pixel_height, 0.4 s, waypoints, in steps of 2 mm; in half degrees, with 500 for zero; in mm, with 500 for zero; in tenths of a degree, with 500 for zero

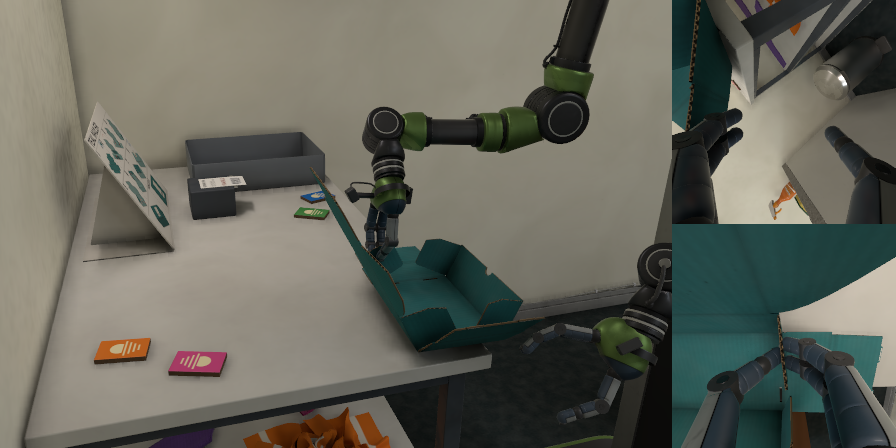R 85 504 1097, -13 99 -6, -33 2 94, 0, tips 0 -8 144, 12 5 146, -12 6 146. L 313 556 758, -90 43 -9, 40 71 -58, 90, tips 0 54 146, 12 -53 147, -12 -53 147. Base. Camera 1375, 0 38 93, 100 0 0

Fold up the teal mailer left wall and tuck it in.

R380252435501505505500t500526484i500480489m500477487 L547380409500500500501t500500500i500500500m500500500 B500500500
